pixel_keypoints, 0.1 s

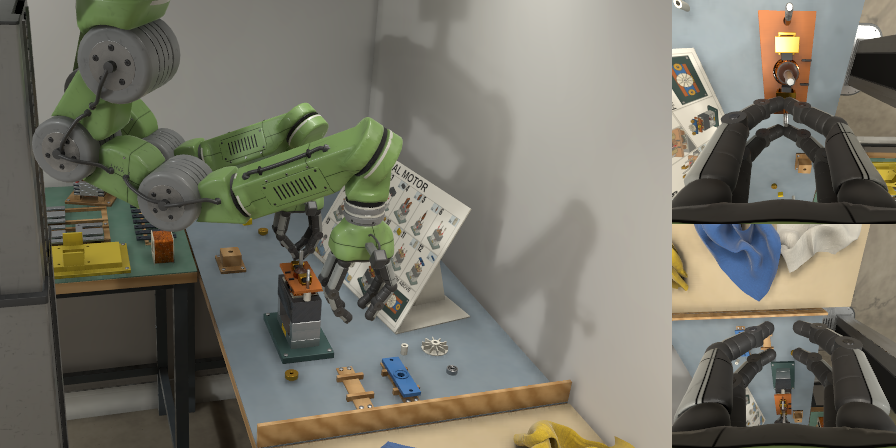R 29 126 1240, -7 91 42, -96 6 -29, 20, tips 18 -18 147, 18 18 146, -18 18 147, -18 -18 147. L -79 50 1622, -7 91 41, -96 6 -29, 0, tips 18 6 147, 18 -6 147, -18 -7 146, -18 6 146. Base. Camera 1703, 7 -91 -42

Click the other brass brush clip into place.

R524516500531620501504623499t500500500i500500500m500500500r500500500 L462451499t500496497i500507497m500503499r500497499 B500500500
